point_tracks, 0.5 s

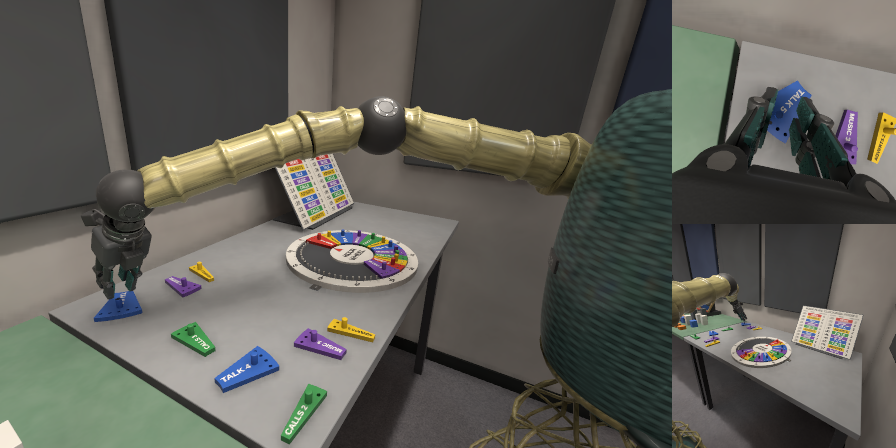R -449 117 677, -44 71 55, 57 -24 78, 28. Camera 417, 5 -94 -33
0: (121.1, 240.0, 0.611)
1: (102.7, 284.4, 0.658)
2: (128.3, 275.5, 0.696)

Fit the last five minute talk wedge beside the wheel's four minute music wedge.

0: (121.7, 239.7, 0.613)
1: (103.4, 284.0, 0.660)
2: (128.8, 275.2, 0.698)
